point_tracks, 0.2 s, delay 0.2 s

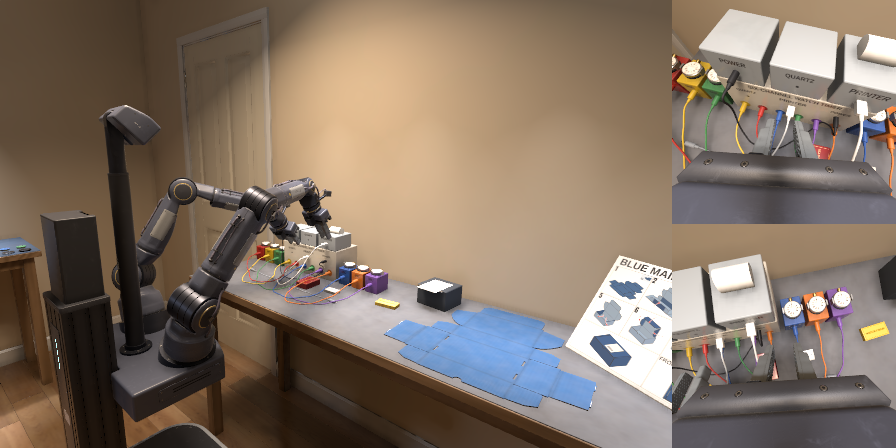R -42 45 1510, 35 80 49, 68 13 -72, 27. L -177 74 1617, 35 58 73, 86 10 -49, 27. Base. Camera 560, 1 -98 -20
0: (313.0, 209.6, 1.452)
1: (320.6, 233.3, 1.527)
2: (328.4, 235.1, 1.494)
10: (280.6, 223.9, 1.529)
11: (297.8, 240.9, 1.606)
12: (289.0, 239.6, 1.629)
base: (0.000, 0.000, 0.000)

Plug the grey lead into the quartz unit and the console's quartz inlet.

0: (314.4, 223.0, 1.418)
1: (326.7, 246.9, 1.483)
2: (332.0, 249.3, 1.442)
10: (267.7, 214.8, 1.536)
11: (281.4, 231.3, 1.627)
12: (271.3, 230.6, 1.639)
